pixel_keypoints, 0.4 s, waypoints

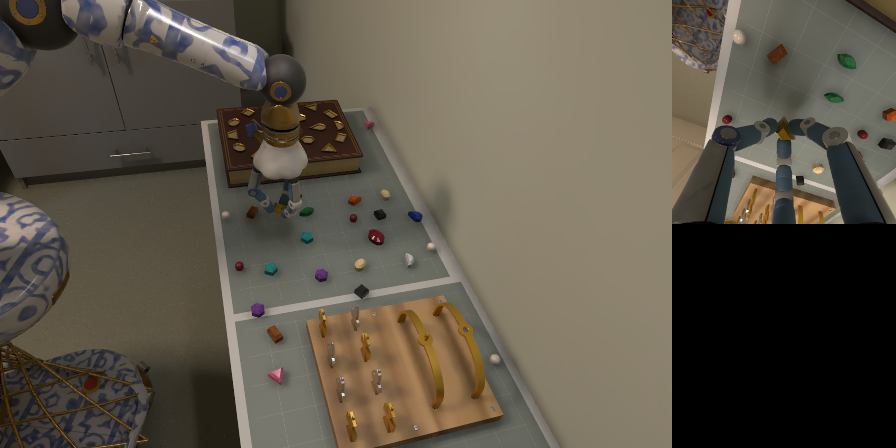R -104 -34 900, -9 72 69, 98 -5 18, 15, tips 0 -17 147, 12 7 146, -14 8 147. Base. Camera 711, 7 -69 -72

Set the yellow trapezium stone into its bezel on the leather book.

R416323600412397598421402587t500507497i494497497m507493496
